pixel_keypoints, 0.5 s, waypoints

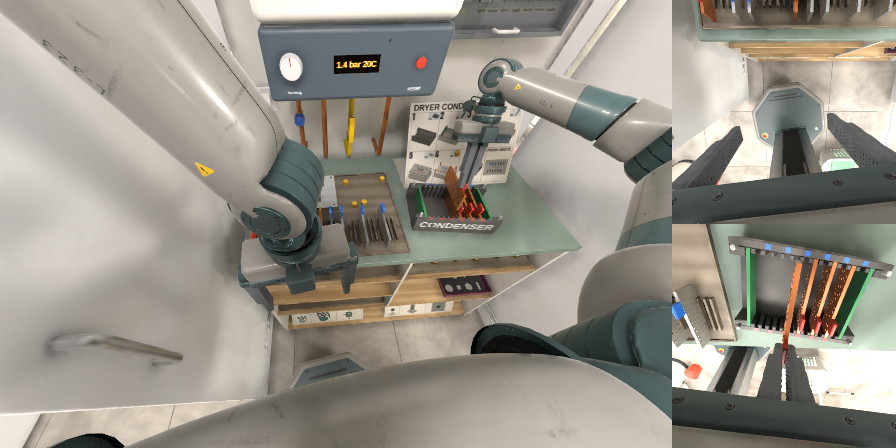R 375 -120 658, -2 85 53, 100 4 -3, 6. L -50 126 408, 0 60 80, 97 -18 13, 128. Camera 634, 0 -60 -80

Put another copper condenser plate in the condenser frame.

R634392553617450549623451550 L463556500511589500430616500
